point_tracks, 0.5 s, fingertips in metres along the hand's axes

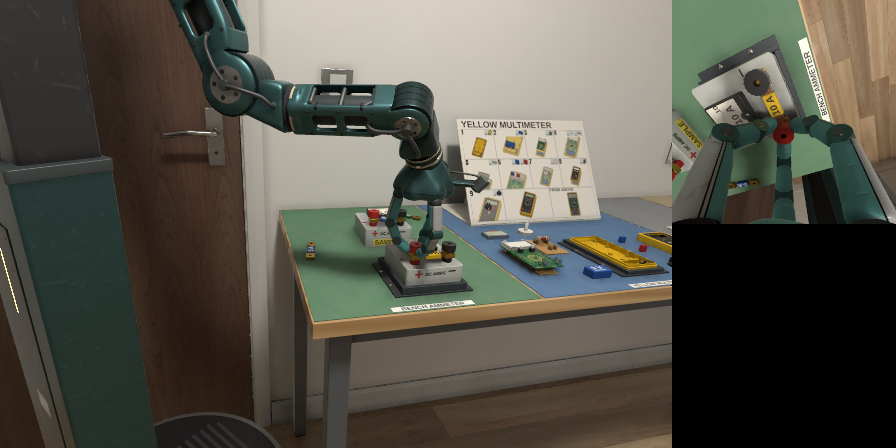R 142 39 692, -4 94 34, -64 24 -73, 19, tips 0 -18 152, 15 9 152, -15 9 152. Base. Camera 352, 3 -94 -34
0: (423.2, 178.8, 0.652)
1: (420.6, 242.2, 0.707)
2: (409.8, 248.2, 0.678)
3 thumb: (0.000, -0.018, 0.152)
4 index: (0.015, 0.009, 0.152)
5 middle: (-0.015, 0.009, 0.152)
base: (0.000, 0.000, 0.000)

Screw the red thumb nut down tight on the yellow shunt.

0: (422.8, 178.1, 0.652)
1: (426.5, 243.2, 0.700)
2: (404.6, 245.7, 0.686)
3 thumb: (0.000, -0.022, 0.152)
4 index: (0.017, 0.010, 0.152)
5 middle: (-0.018, 0.010, 0.152)
